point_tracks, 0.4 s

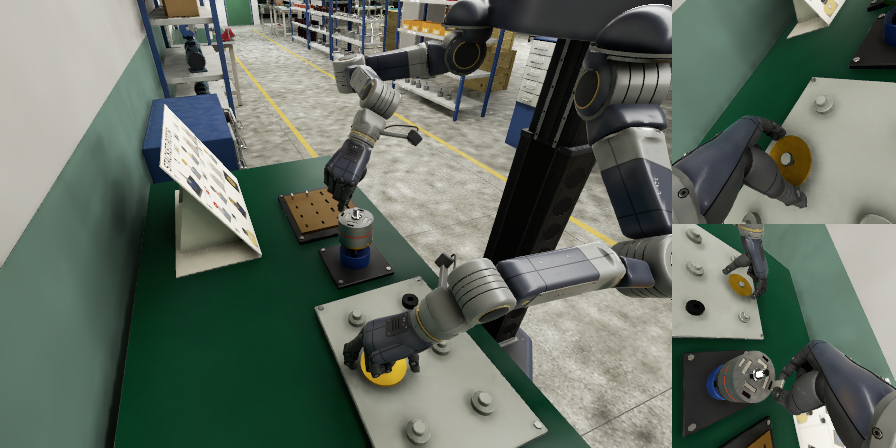R 16 -46 774, -21 74 64, -40 53 -75, 3, tips 16 33 124, 16 58 125, 7 45 63, -10 43 56, -22 42 51. L 84 242 599, 2 82 58, 99 7 -12, 92, tips 15 6 125, 24 -100 126, 6 -100 125, -10 -40 66, -21 -39 60. Base. Camera 564, -1 -82 -58
0: (355.7, 157.0, 0.698)
1: (344.2, 200.3, 0.783)
2: (340.3, 205.2, 0.766)
3: (0.016, 0.033, 0.124)
4: (0.016, 0.058, 0.125)
5: (0.007, 0.045, 0.063)
6: (-0.010, 0.043, 0.056)
7: (-0.022, 0.042, 0.051)
10: (388.0, 315.9, 0.530)
11: (415.5, 365.0, 0.592)
12: (351.2, 357.7, 0.606)
13: (0.015, 0.006, 0.125)
14: (0.024, -0.100, 0.126)
15: (0.006, -0.100, 0.125)
16: (-0.010, -0.040, 0.066)
17: (-0.021, -0.039, 0.060)
base: (0.000, 0.000, 0.000)

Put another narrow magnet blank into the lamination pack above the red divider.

0: (355.8, 158.6, 0.700)
1: (344.2, 201.9, 0.784)
2: (340.7, 206.2, 0.769)
3: (0.017, 0.041, 0.122)
4: (0.017, 0.049, 0.122)
6: (-0.011, 0.043, 0.056)
7: (-0.021, 0.041, 0.051)
10: (387.8, 315.4, 0.531)
11: (415.3, 364.4, 0.593)
12: (351.1, 357.2, 0.606)
14: (0.024, -0.099, 0.126)
15: (0.006, -0.101, 0.125)
17: (-0.022, -0.039, 0.059)
